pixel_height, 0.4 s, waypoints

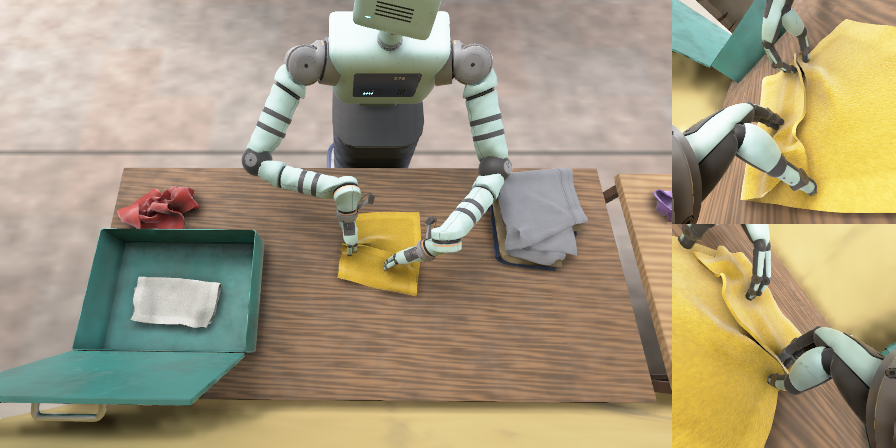R 38 1118 320, 0 100 -9, 5 -9 -100, 17, tips 13 26 104, 17 54 104, 4 57 105. L 192 1118 265, -1 100 -1, 95 1 32, 81, tips 13 11 103, 17 -87 104, 4 -89 105. Base. Camera 1135, -1 94 33, 100 1 0

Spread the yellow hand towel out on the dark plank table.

R350242036500500500501t500498500i500501501m500500500 L401259035501500499499t500500500i500502502m500502501 B500501500
